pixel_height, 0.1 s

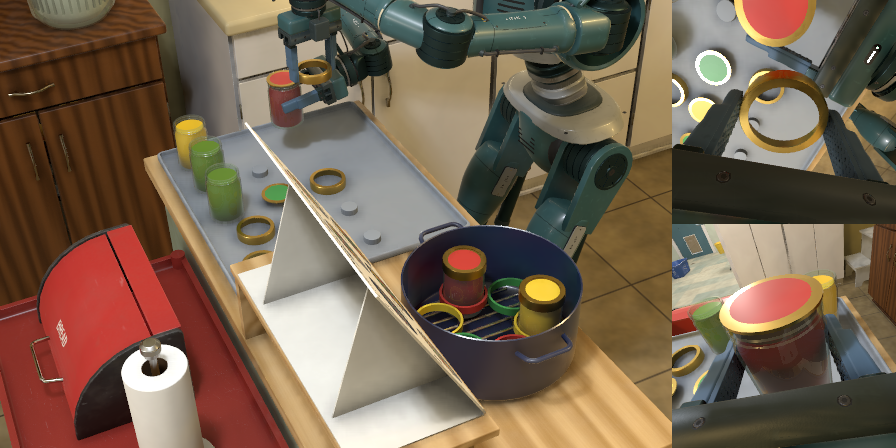R -156 1002 1759, -91 19 -37, -38 0 93, 65. L -89 915 1713, -1 100 -1, 84 1 55, 70. Base. Camera 1141, -3 60 80, 100 5 0

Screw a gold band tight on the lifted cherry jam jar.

R302101145500513501489 L314069225500500500487 B500500500
